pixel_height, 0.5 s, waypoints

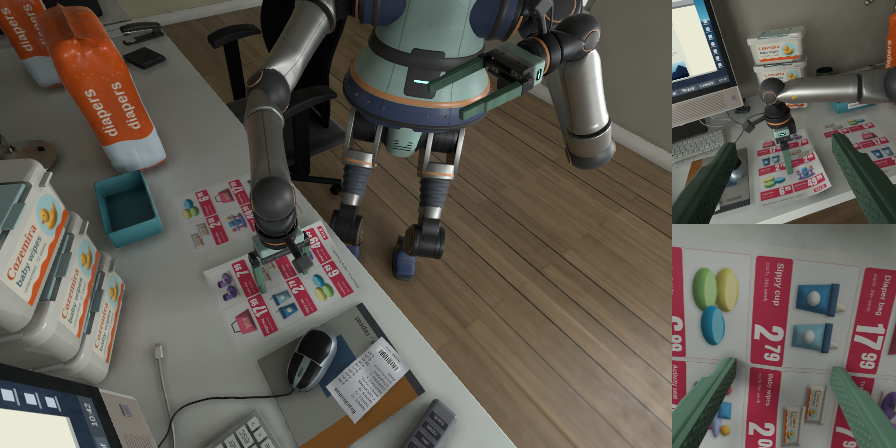R -78 632 378, 0 100 0, -86 0 -50, 80. L 196 313 523, -88 29 -37, -37 7 93, 80. Camera 645, 3 77 63, 100 -4 0

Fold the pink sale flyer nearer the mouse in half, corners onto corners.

R282273026500500500501 L449097332
